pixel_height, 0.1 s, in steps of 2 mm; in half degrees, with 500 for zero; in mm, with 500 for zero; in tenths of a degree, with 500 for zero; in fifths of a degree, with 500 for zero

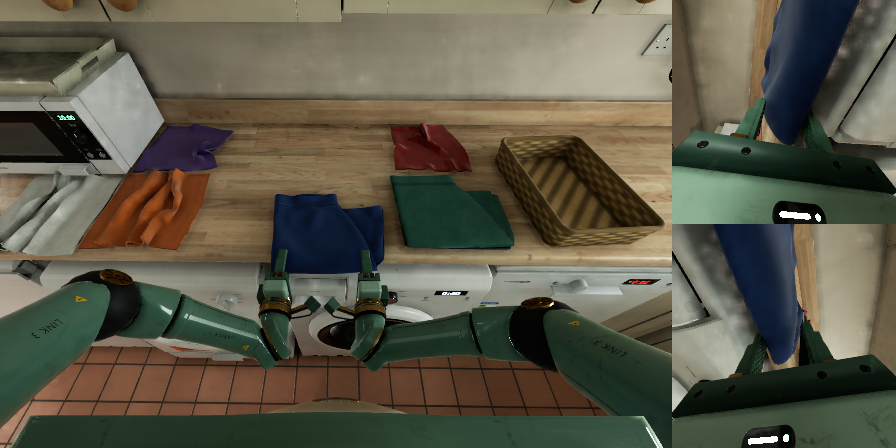R 72 612 359, 0 16 99, 0 -99 16, 50. L -131 613 363, 0 15 99, 0 99 -15, 50. Base. Head 0 52. Camera 1527, 0 78 62, 100 0 0

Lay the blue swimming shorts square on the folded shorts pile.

R364261459500500500497 L283260459500500500497 B500500500
